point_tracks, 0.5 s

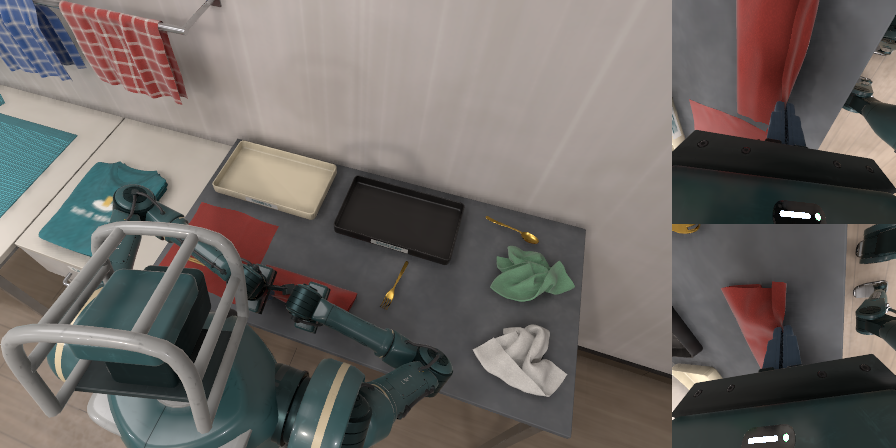R -42 225 1141, 13 29 95, -33 92 -24, 2. L -176 186 1172, 12 29 95, -32 92 -24, 2. Base. Camera 1122, -3 -56 -83
0: (309.9, 305.4, 1.027)
1: (320.0, 306.7, 1.143)
2: (317.1, 314.9, 1.138)
10: (254.9, 286.3, 1.058)
11: (266.7, 297.3, 1.169)
12: (269.6, 289.4, 1.174)
base: (0.000, 0.000, 0.000)

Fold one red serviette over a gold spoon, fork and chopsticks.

0: (309.7, 311.2, 1.039)
1: (318.6, 315.1, 1.154)
2: (315.8, 323.0, 1.147)
10: (254.9, 292.3, 1.070)
11: (265.5, 305.0, 1.179)
12: (268.5, 297.4, 1.186)
